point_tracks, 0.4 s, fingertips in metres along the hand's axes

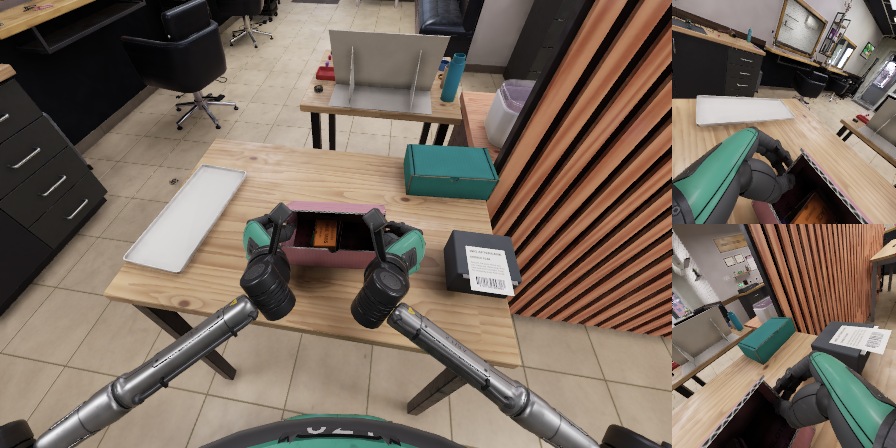R 100 14 592, -27 -26 93, 95 -21 22, 0, tips 15 37 124, 25 52 126, 7 50 124, -10 43 56, -22 42 51. L -101 4 602, 41 -20 89, 89 32 -33, 3, tips 15 -38 124, 24 -57 125, 6 -54 125, -10 -43 56, -22 -42 51. Base. Head 1 48. Camera 571, 0 -64 -77
0: (416.0, 250.2, 0.481)
1: (380.0, 230.8, 0.590)
2: (389.2, 228.7, 0.594)
3 thumb: (0.015, 0.037, 0.124)
4 index: (0.025, 0.052, 0.126)
5 middle: (0.007, 0.050, 0.124)
6 ring: (-0.010, 0.043, 0.056)
7 little: (-0.022, 0.042, 0.051)
10: (245.7, 239.5, 0.495)
11: (290.2, 226.6, 0.598)
12: (280.7, 222.9, 0.606)
13 thumb: (0.015, -0.038, 0.124)
14 index: (0.024, -0.057, 0.125)
15 middle: (0.006, -0.054, 0.125)
16 ring: (-0.010, -0.043, 0.056)
17 little: (-0.022, -0.042, 0.051)
base: (0.000, 0.000, 0.000)
head: (0.017, 0.839)

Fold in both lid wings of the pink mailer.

0: (415.0, 249.9, 0.483)
1: (378.7, 231.4, 0.592)
2: (387.7, 229.2, 0.596)
3 thumb: (0.015, 0.057, 0.116)
4 index: (0.021, 0.042, 0.122)
5 middle: (0.006, 0.045, 0.122)
6 ring: (-0.010, 0.043, 0.055)
10: (231.7, 242.2, 0.459)
11: (288.0, 232.9, 0.557)
12: (267.5, 223.4, 0.574)
13 thumb: (0.015, -0.026, 0.124)
14 index: (0.024, -0.072, 0.125)
15 middle: (0.006, -0.068, 0.126)
16 ring: (-0.010, -0.041, 0.062)
17 little: (-0.022, -0.041, 0.054)
